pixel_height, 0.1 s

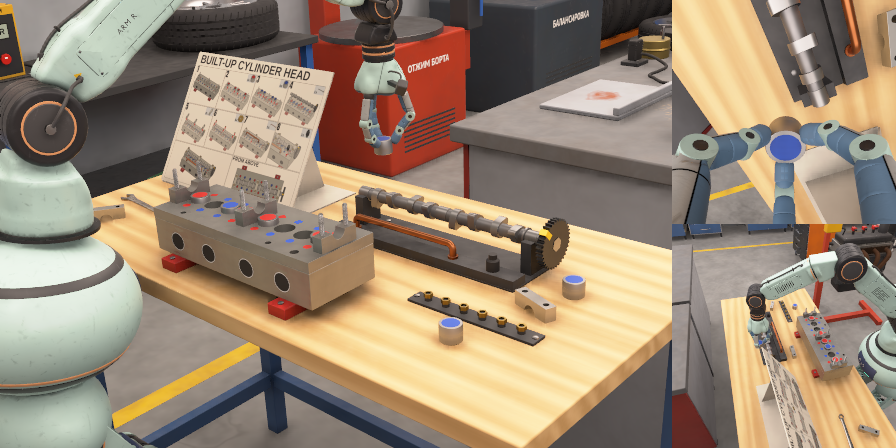R 58 498 1629, 1 100 1, -99 1 13, 28, tips 0 -21 146, 20 12 146, -19 11 146. Base. Camera 655, -2 38 92, 100 6 0

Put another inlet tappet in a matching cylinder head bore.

R367139169499510501485t500525486i469482479m530482479
